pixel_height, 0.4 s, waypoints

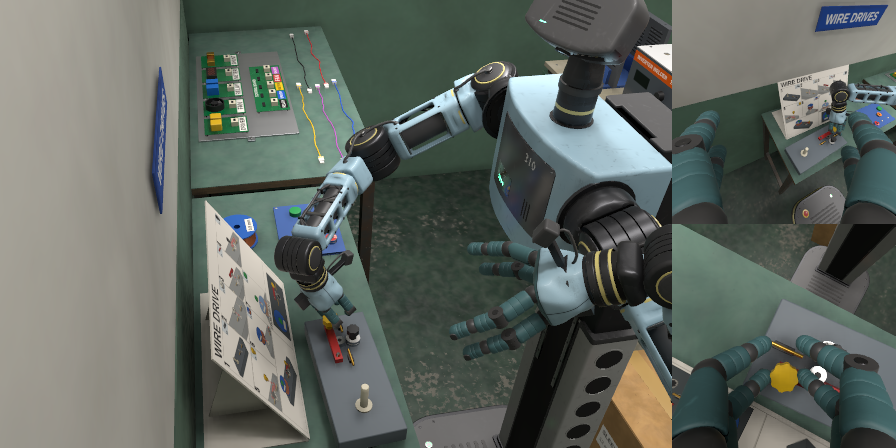R 11 965 919, 31 92 25, 63 0 -78, 21, tips 18 -19 131, 19 19 131, -19 20 132, -19 -20 131. L 174 546 545, -81 51 30, 29 -10 95, 112, tips 19 66 131, 19 -66 131, -19 -66 131, -19 66 131. Base. Camera 1056, 1 62 78, 100 -1 0

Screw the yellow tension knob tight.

R335316091500627499501t500500500i500500500m500492498r500508498 L475297510500500500500 B500500500
